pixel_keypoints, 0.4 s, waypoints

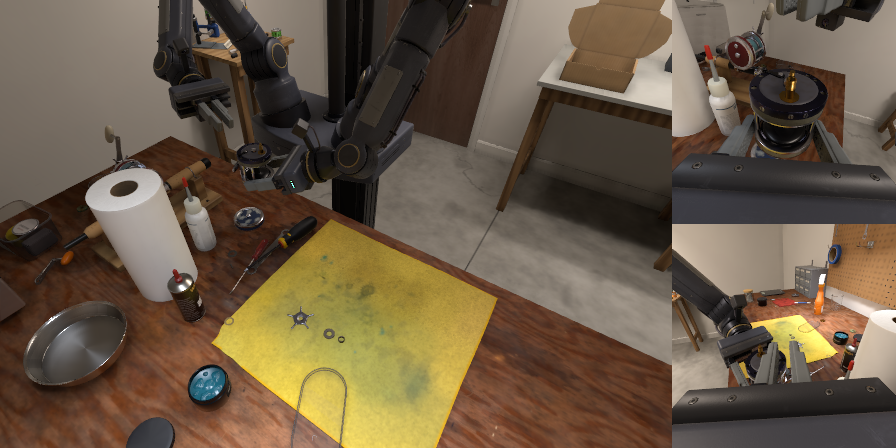R -221 -198 728, 61 66 -44, -78 39 -49, 13. L -163 -105 791, -90 7 42, 27 -66 70, 69. Base. Camera 594, 0 -73 -69

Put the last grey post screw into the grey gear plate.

R353290471393347508379348495 L487418486443414483429447490 B500500500
